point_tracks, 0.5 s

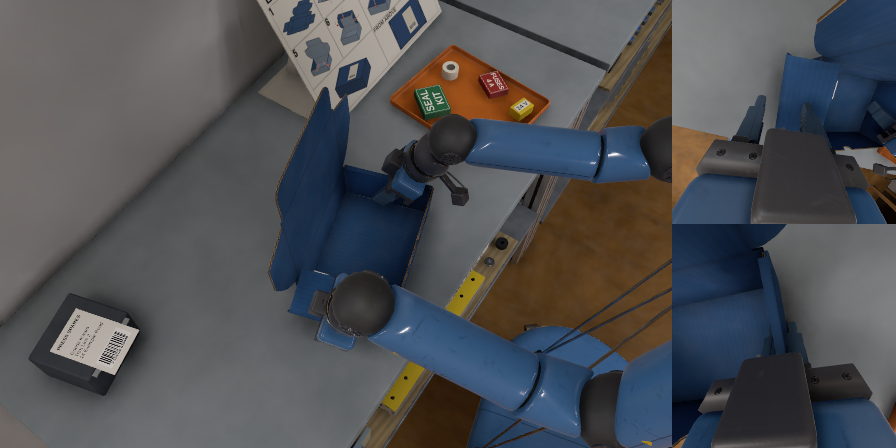R 87 -56 1209, -41 33 85, 33 -81 48, 14. L -6 143 1003, -17 22 96, 32 -91 26, 50. Base. Camera 1818, -4 -53 -85
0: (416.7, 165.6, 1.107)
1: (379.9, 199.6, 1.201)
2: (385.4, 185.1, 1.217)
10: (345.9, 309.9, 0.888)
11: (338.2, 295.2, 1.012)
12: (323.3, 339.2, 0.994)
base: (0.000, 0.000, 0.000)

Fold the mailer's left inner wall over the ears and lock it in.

0: (417.2, 170.9, 1.120)
1: (380.0, 201.9, 1.214)
2: (385.0, 189.2, 1.228)
10: (365.3, 283.5, 0.948)
11: (348.7, 267.7, 1.070)
12: (334.8, 309.0, 1.054)
